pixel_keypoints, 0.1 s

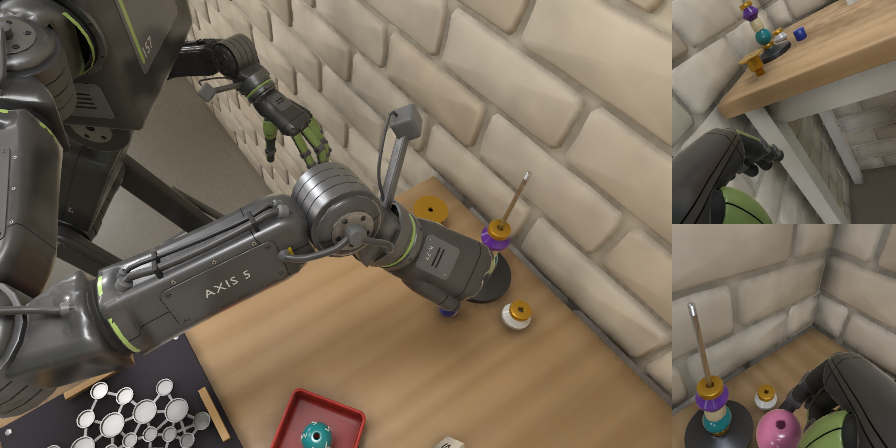R 141 42 565, 22 14 97, 88 40 -26, 20, tips 15 23 124, 14 71 125, 6 44 64, -10 42 56, -21 41 51. L -84 -120 918, 12 78 61, -82 -27 50, 96, tips 15 12 123, 21 -106 124, 4 -106 125, -13 -107 122, -28 -104 102. Base. Camera 1553, 1 -56 -83

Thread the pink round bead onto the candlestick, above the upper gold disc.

R645484414626502429647516435t501511498i501489498m500501499r500501499l501500500 L445322500 B500500500
